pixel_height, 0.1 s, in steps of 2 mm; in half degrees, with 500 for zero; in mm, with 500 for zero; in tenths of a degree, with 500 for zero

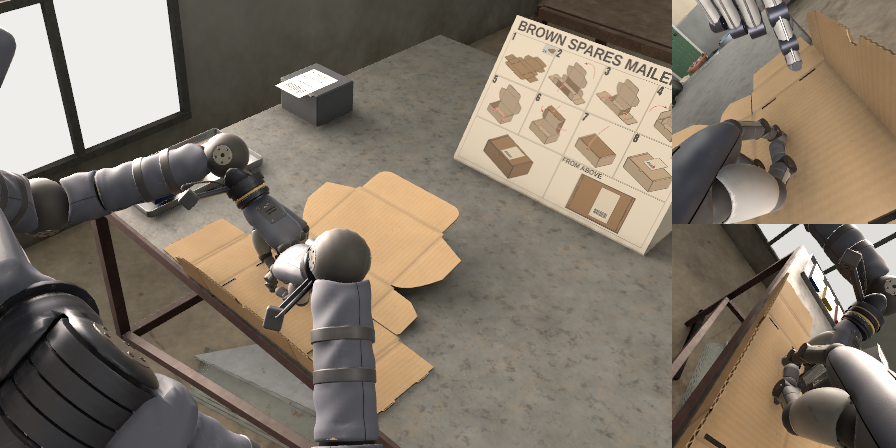R -31 770 810, 20 95 26, -69 -5 72, 0, tips 32 78 94, 28 110 122, 5 40 64, -10 38 58, -22 38 54. L -76 843 946, 13 99 -11, -73 17 66, 0, tips 33 -78 94, 29 -109 122, 6 -40 64, -10 -37 59, -22 -38 54. Base. Camera 1565, 1 61 79, 100 -1 0

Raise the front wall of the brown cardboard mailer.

R307316383502504499500t500499500i500500500m500499501r500500500l500500500 L280281357502501503500t500500500i500512503m500500500r500500500l500500500 B500500500
